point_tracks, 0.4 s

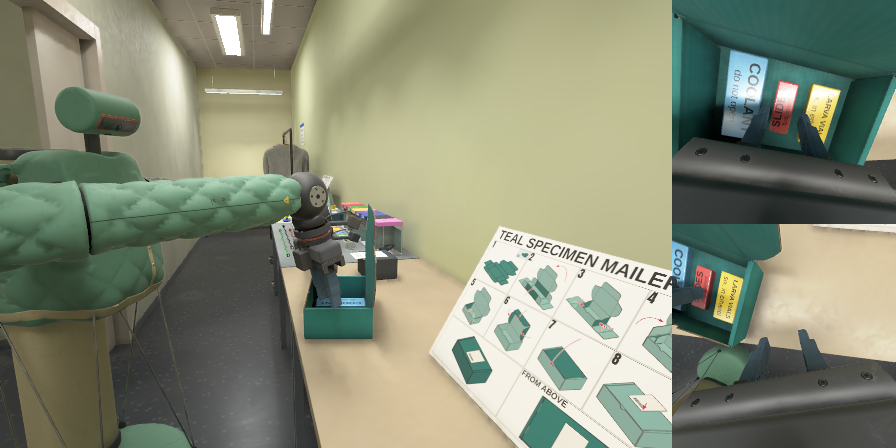R -14 144 733, 21 94 28, 52 13 -84, 40. L 2 182 946, 27 95 16, -2 17 -99, 40. Base. Camera 404, -1 -98 -17
0: (314.0, 239.8, 0.700)
1: (320.5, 291.4, 0.758)
2: (335.9, 300.4, 0.708)
10: (323.1, 250.3, 0.927)
11: (335.7, 298.8, 0.916)
12: (336.2, 290.3, 0.975)
base: (0.000, 0.000, 0.000)

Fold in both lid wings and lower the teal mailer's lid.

0: (331.5, 227.9, 0.701)
1: (329.0, 282.5, 0.753)
2: (352.0, 288.3, 0.713)
10: (322.2, 225.0, 0.950)
11: (331.2, 272.7, 0.937)
12: (335.6, 265.7, 0.995)
base: (0.000, 0.000, -0.001)
